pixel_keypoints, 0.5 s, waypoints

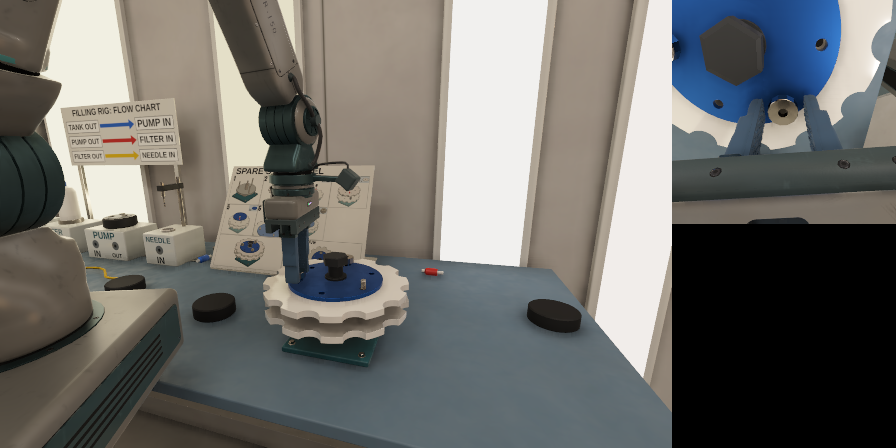R -61 72 521, 2 97 23, -23 23 -95, 35. Base. Camera 1172, -2 -97 -23

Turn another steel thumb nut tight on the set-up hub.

R457454500464564468458569534 B500500500
